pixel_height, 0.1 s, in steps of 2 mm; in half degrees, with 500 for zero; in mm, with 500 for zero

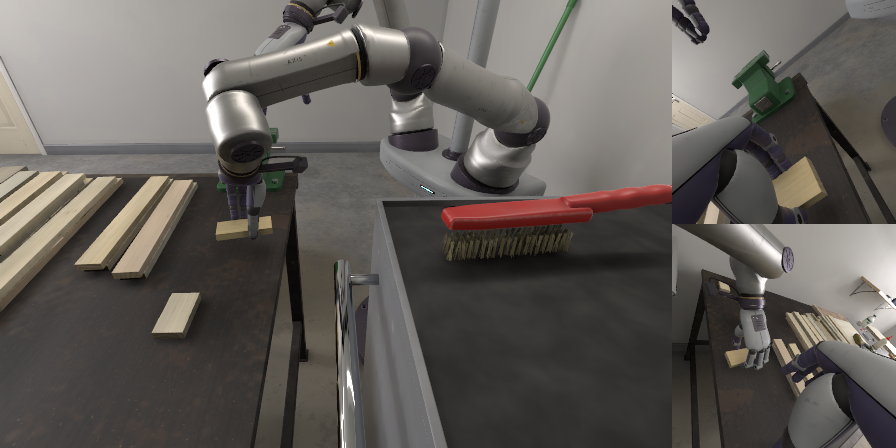R -111 188 749, 0 100 0, -71 0 -70, 106, tips 16 -12 136, 28 115 137, 5 116 138, -18 116 134. L -165 366 562, -10 99 -3, 27 0 -96, 41, tips 17 -19 137, 25 -75 137, 5 -77 137, -14 -78 134. Camera 1214, 0 55 83, 100 0 0

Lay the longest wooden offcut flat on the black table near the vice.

R283102513 L253212422500518500485t501484497i499511497m500503499r500502499
